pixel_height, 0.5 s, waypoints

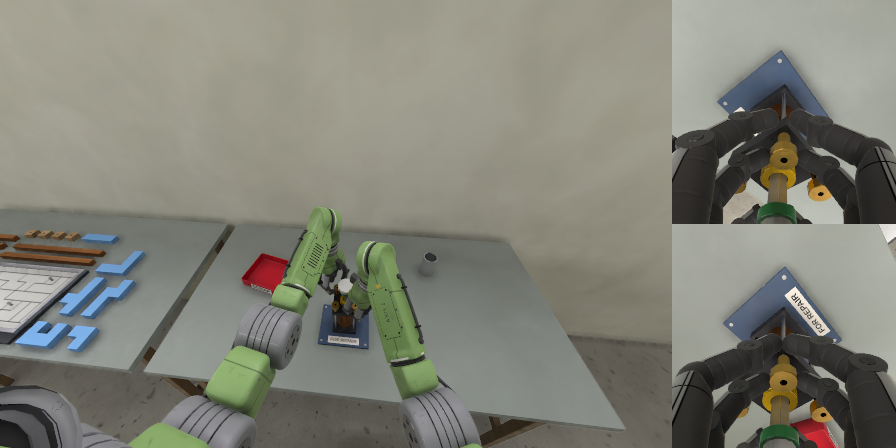R 70 669 393, -9 99 8, -70 0 -71, 0, tips 19 -9 143, 18 7 142, -18 17 146, -18 -18 146. L -9 670 485, 9 99 -8, 70 0 72, 7, tips 18 11 145, 18 -12 144, -18 -18 146, -18 18 146. Base. Camera 846, 0 64 76, 100 0 0

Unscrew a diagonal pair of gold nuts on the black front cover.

R360307177500466500525t500487503i500515504m500505500r500496500 L331284176500467499518t500511502i500490502m500495500r500504500 B500500500
